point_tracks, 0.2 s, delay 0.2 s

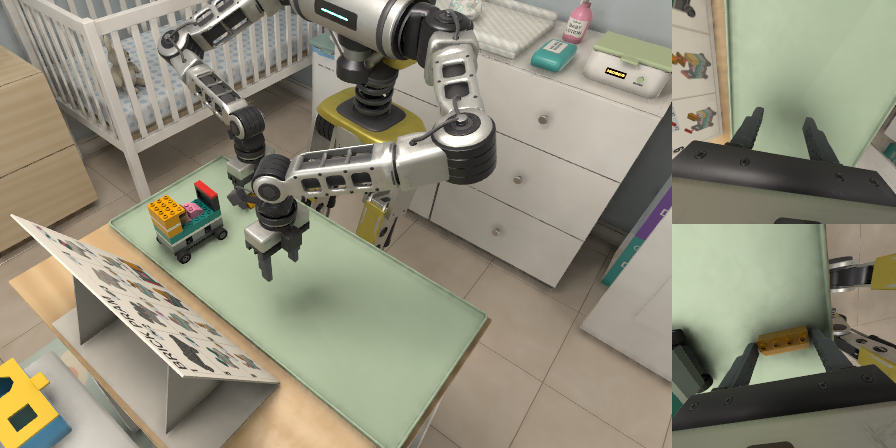R -199 -72 1135, -4 70 71, 64 -53 56, 75. L -105 76 867, -4 70 71, 67 -50 54, 56. Base. Camera 787, 4 -70 -71
0: (250.0, 154.8, 1.049)
1: (239.8, 203.7, 1.108)
2: (268.3, 184.7, 1.161)
10: (276.3, 218.0, 0.782)
11: (293.9, 252.4, 0.888)
12: (264.2, 274.6, 0.847)
base: (0.000, 0.000, 0.000)

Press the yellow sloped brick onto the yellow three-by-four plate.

0: (249.9, 154.7, 1.049)
1: (243.3, 201.2, 1.114)
2: (265.0, 186.8, 1.154)
10: (276.2, 218.1, 0.782)
11: (293.8, 252.5, 0.888)
12: (264.1, 274.6, 0.847)
